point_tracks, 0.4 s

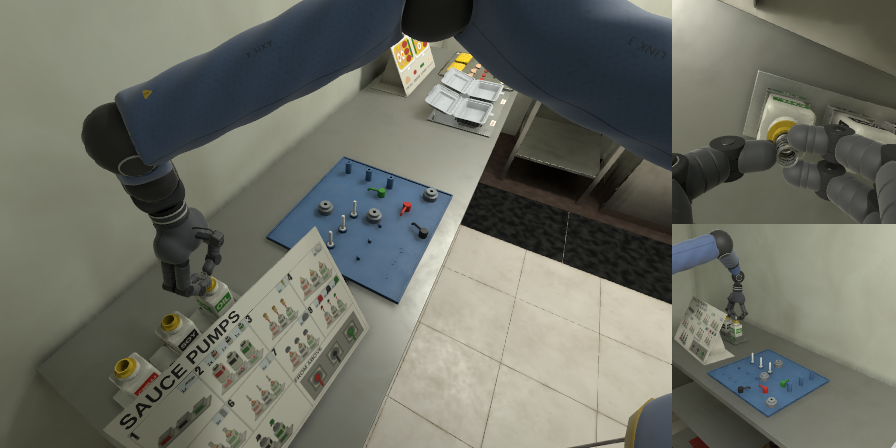R -277 114 676, 3 71 71, -31 68 -67, 5, tips 0 -17 158, 15 12 160, -15 10 160. Base. Camera 729, 1 -67 -74
0: (183.3, 238.6, 0.591)
1: (207.5, 272.1, 0.684)
2: (200.5, 281.5, 0.667)
3: (0.000, -0.017, 0.158)
4: (0.015, 0.012, 0.160)
5: (-0.015, 0.010, 0.160)
base: (0.000, 0.000, 0.000)

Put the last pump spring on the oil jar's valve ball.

0: (187.1, 240.6, 0.592)
1: (207.3, 274.2, 0.685)
2: (201.0, 282.5, 0.670)
3: (0.000, -0.015, 0.158)
4: (0.015, 0.011, 0.160)
5: (-0.015, 0.009, 0.159)
